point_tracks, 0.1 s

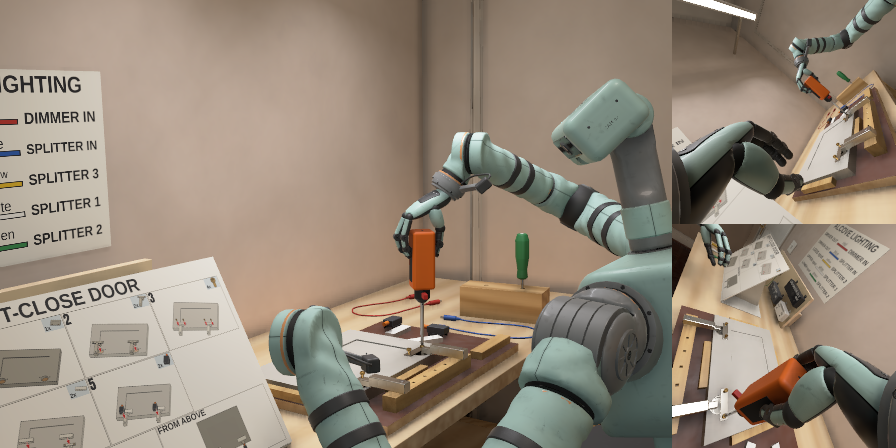R 156 50 1464, 1 99 13, -99 3 -13, 36, tips 14 14 104, 18 63 105, 3 63 105. L -21 181 1123, 1 66 75, 2 75 -66, 22, tips 13 -22 104, 18 -56 105, 4 -57 106. Base. Camera 490, -2 -99 -15
0: (420.4, 184.8, 1.449)
1: (435.2, 249.8, 1.468)
2: (405.2, 250.8, 1.461)
3: (0.014, 0.014, 0.104)
4: (0.018, 0.063, 0.105)
5: (0.003, 0.063, 0.105)
10: (317.4, 301.2, 1.033)
11: (319.9, 364.7, 1.109)
12: (319.8, 339.3, 1.137)
13: (0.013, -0.022, 0.104)
14: (0.018, -0.056, 0.105)
15: (0.004, -0.057, 0.106)
base: (0.000, 0.000, 0.000)

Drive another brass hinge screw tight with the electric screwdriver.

0: (420.4, 185.0, 1.449)
1: (431.2, 250.1, 1.467)
2: (409.3, 250.9, 1.462)
3: (0.015, 0.049, 0.092)
4: (0.017, 0.039, 0.098)
5: (0.003, 0.050, 0.101)
10: (317.4, 301.2, 1.034)
11: (320.0, 364.7, 1.109)
12: (319.8, 339.3, 1.137)
13: (0.013, -0.022, 0.105)
